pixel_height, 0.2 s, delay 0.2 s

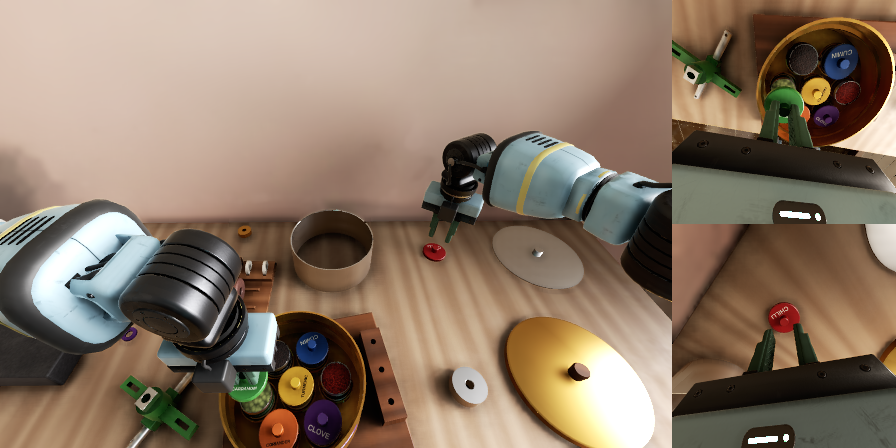R 247 485 469, 0 100 0, 86 0 -50, 27. L -123 409 136, 0 100 0, 100 0 1, 14. Base. Head 0 44. Camera 554, 0 69 72, 100 0 0

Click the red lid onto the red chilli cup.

R439236058500500500500 L243373144500500500493 B500500500 E500500
